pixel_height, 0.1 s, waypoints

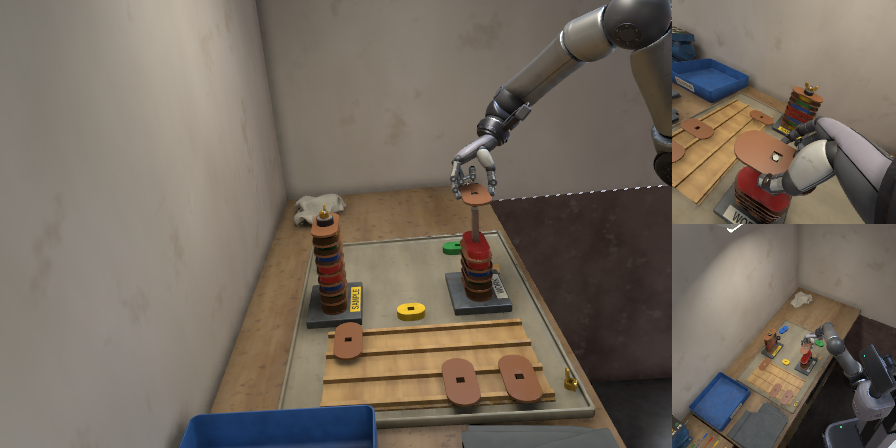R 221 387 1035, -1 85 -52, -100 1 4, 32, tips 13 9 105, 12 69 105, 5 37 55, -8 35 49. Base. Camera 622, -4 38 92, 99 11 0

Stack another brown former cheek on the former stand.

R473196224500500500486t501506500i501493500m500500500r500500500 B500501500
